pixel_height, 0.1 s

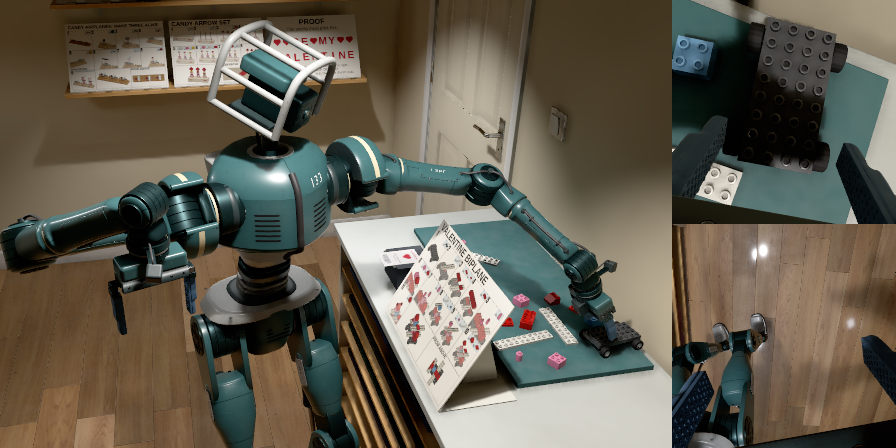R -295 720 1039, 0 100 0, -85 0 -52, 110. L 668 1051 1499, 43 89 15, 35 -1 -94, 82. Base. Camera 1136, 1 46 89, 100 -1 0

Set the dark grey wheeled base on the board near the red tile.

R156315417 L600324085500500500500 B500500500
